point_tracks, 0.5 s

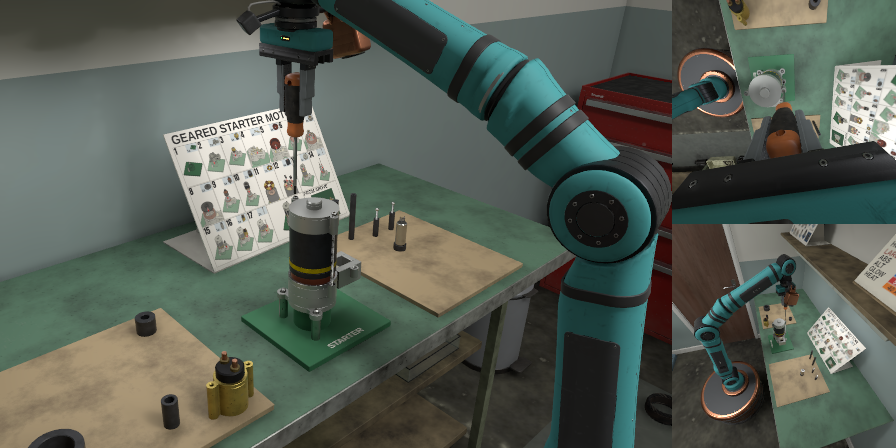R -65 -189 970, -3 90 44, -80 -29 53, 31. Base. Camera 654, 4 -90 -44
0: (294.9, 26.4, 0.918)
1: (307.0, 107.6, 0.957)
2: (282.4, 101.7, 0.984)
base: (0.000, 0.000, 0.000)

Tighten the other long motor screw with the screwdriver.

0: (295.6, 23.5, 0.914)
1: (306.7, 104.1, 0.959)
2: (284.1, 100.2, 0.976)
